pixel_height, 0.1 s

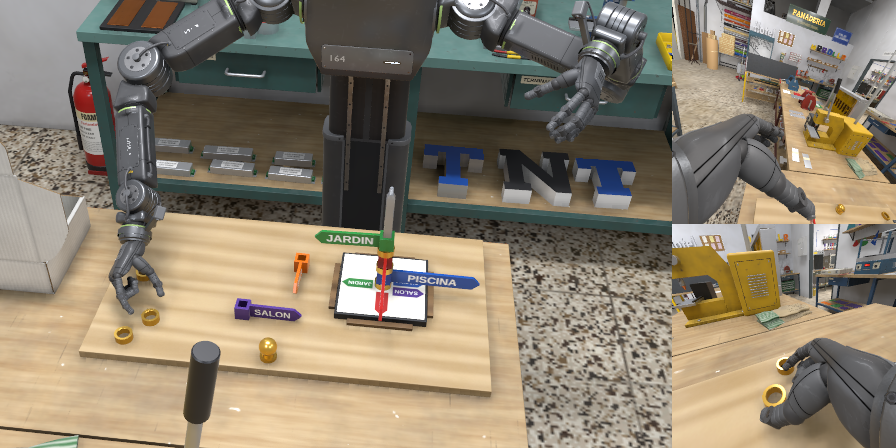R -335 1094 1080, 51 69 -51, -71 0 -71, 37, tips 13 5 105, 13 73 105, 6 37 62, -8 33 56, -18 32 50. L 343 658 1083, -82 55 -15, -18 0 98, 81, tips 13 10 103, 18 -89 104, 3 -89 105, -11 -90 102, -24 -88 86. Base. Camera 1154, 2 64 77, 100 -3 0

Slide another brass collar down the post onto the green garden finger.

R142300059499501500499t500500500i500500500m500500499r500500500l500500500 L541110496 B500500500
